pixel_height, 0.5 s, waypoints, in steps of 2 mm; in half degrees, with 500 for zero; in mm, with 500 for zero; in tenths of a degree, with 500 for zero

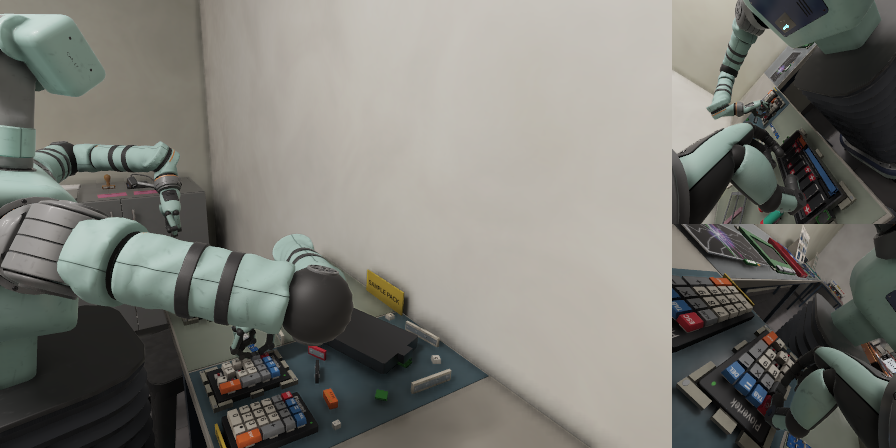R -144 471 653, 2 100 -1, -87 1 -50, 6, tips 15 25 91, 15 51 92, 5 37 54. L -402 342 958, 0 100 0, -55 0 83, 17, tips 14 -19 91, 14 -60 92, 5 -37 62. Base. Camera 1297, 1 30 95, 100 -2 0

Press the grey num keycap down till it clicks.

R259351417496500495510t499493500i499509500m500499506 L171235477500500500501t500501500i499500501m500500500
